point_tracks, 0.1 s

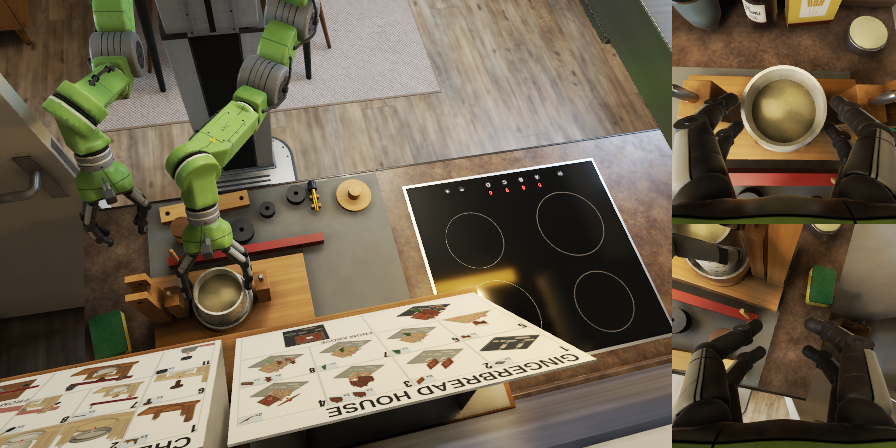R -423 11 917, 3 79 61, -84 35 -42, 45, tips 18 -31 147, 18 30 147, -18 30 147, -18 -31 147. L -241 122 943, 5 88 47, -97 15 -17, 102, tips 18 59 147, 18 -59 147, -18 -59 147, -18 59 147. Base. Camera 1057, 9 -39 -91
0: (101.6, 176.8, 0.844)
1: (138.6, 222.7, 0.930)
2: (104.6, 234.4, 0.903)
3: (0.018, -0.031, 0.147)
4: (0.018, 0.030, 0.147)
5: (-0.018, 0.030, 0.147)
6: (-0.018, -0.031, 0.147)
10: (206.1, 231.6, 0.887)
11: (186.1, 288.0, 0.933)
12: (246.9, 277.7, 0.954)
13: (0.018, 0.059, 0.147)
14: (0.018, -0.059, 0.147)
15: (-0.018, -0.059, 0.147)
16: (-0.018, 0.059, 0.147)
base: (0.000, 0.000, 0.000)

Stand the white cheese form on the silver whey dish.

0: (101.7, 176.3, 0.844)
1: (138.7, 222.3, 0.930)
2: (104.6, 234.0, 0.903)
4: (0.018, 0.031, 0.147)
5: (-0.018, 0.031, 0.147)
10: (203.1, 208.3, 0.878)
11: (185.0, 266.2, 0.925)
12: (243.1, 256.6, 0.945)
13: (0.018, 0.054, 0.147)
14: (0.018, -0.054, 0.147)
15: (-0.018, -0.055, 0.147)
16: (-0.018, 0.055, 0.147)
